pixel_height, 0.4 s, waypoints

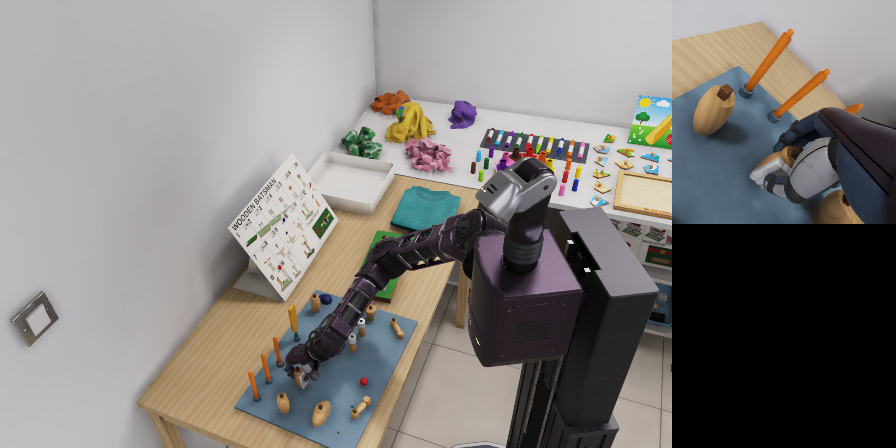R -193 1285 941, 0 100 0, -89 0 45, 23, tips 13 23 104, 20 58 105, 5 58 105, -8 34 50, -18 33 45. Base. Camera 1335, -5 63 77, 100 8 0

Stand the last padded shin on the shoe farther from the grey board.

R301357101500499499485t500510497i499495499m500494498r500500499l500501498 B500500500
